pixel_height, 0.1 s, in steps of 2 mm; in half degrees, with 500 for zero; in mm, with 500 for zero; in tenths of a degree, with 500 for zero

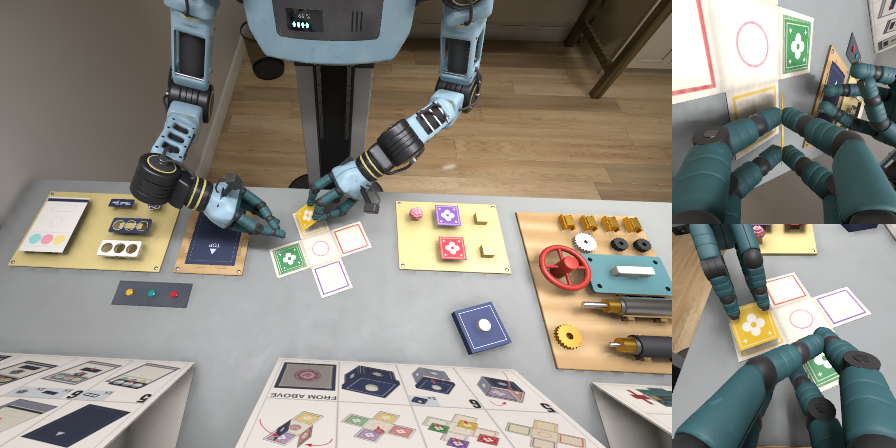R -127 578 342, 81 59 -3, -3 0 -100, 0, tips 19 23 123, 19 32 139, -19 11 140, -19 -11 139. L -42 598 384, -74 62 -27, -58 -79 -21, 0, tips 19 4 130, 19 -8 130, -19 -8 130, -19 4 130. Base. Camera 1445, 0 87 50, 100 0 0

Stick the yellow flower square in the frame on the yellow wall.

R273220434500500500500t500505496i500489499m500500500r500500500 L316208424t500494497i500511495m500510496r500490495 B500500500
